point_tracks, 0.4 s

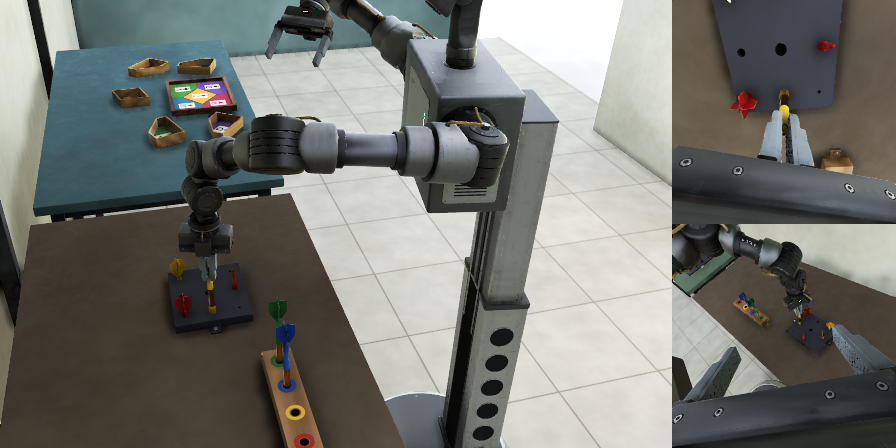R -98 -382 1598, -33 90 -29, -91 -23 34, 110. L -285 113 1571, -2 85 53, 100 3 -1, 7. Base. Camera 1077, 2 -84 -54
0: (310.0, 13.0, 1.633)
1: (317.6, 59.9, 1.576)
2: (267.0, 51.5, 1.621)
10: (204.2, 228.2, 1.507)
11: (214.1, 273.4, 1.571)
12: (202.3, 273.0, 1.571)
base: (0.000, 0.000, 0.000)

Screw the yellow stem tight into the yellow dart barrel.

0: (309.3, 13.2, 1.632)
1: (316.9, 60.1, 1.576)
2: (266.2, 51.8, 1.620)
10: (203.9, 230.9, 1.509)
11: (209.9, 277.8, 1.567)
12: (206.3, 273.1, 1.581)
